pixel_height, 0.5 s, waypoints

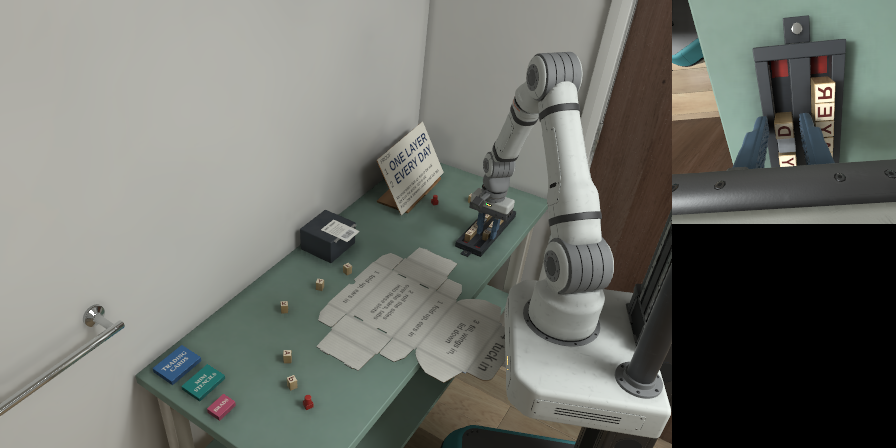R 442 1086 1451, 0 100 -1, -81 0 59, 31. Base. Camera 1123, 0 59 81, 100 -1 0

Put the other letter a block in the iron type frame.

R483226062500500500499 B500500500
